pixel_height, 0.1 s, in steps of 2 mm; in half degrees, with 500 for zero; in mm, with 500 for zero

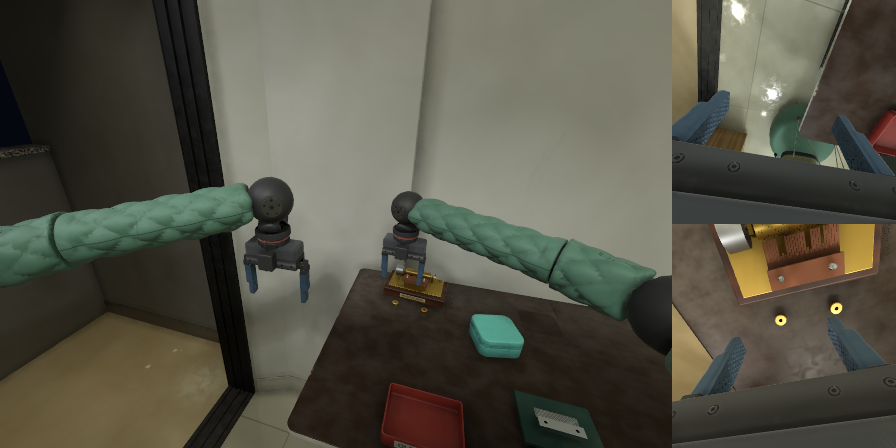R 188 482 739, 0 100 0, 91 0 -41, 88. L -125 395 548, 0 100 0, 96 0 -28, 110. Camera 1330, 0 40 92, 100 0 0

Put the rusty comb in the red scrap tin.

R410270427 L278290467500500500500
